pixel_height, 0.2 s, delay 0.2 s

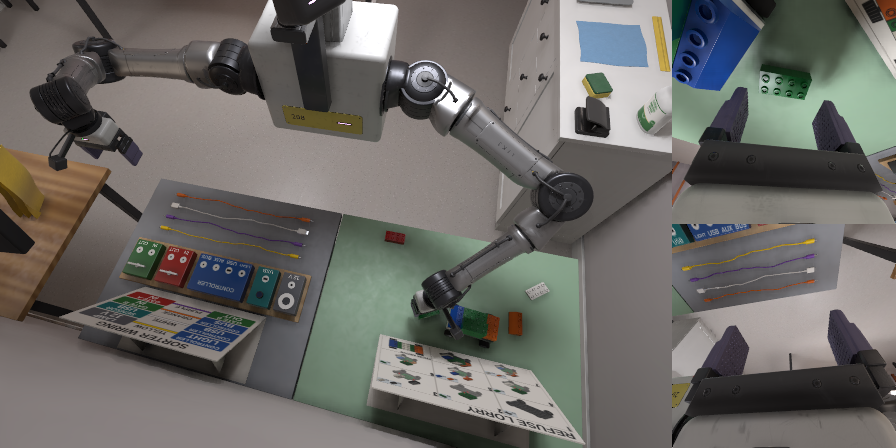R -574 675 522, 0 100 0, -97 0 23, 94. L 195 1046 229, 0 100 0, -97 0 -25, 76. Camera 1110, -6 90 43, 100 7 0

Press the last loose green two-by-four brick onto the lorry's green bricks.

R115152435 L428306049
